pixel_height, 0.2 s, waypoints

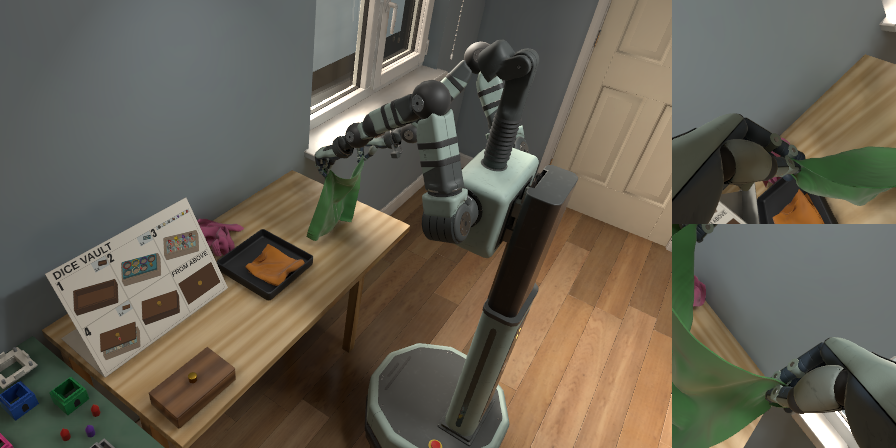R 156 948 1560, -32 95 7, -87 -32 39, 0, tips 12 36 105, 19 42 105, 2 39 106, -10 38 102. L 40 911 1413, 0 100 6, 86 3 -50, 0, tips 13 -40 104, 22 -43 106, 2 -39 105, -8 -36 47. Base. Camera 1194, 5 62 79, 100 -8 0

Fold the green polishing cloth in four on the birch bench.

R361156255499503493500t502515494i497491496m502494497r500501500 L326172281500506503500t502486494i495511496m502505497r500501501
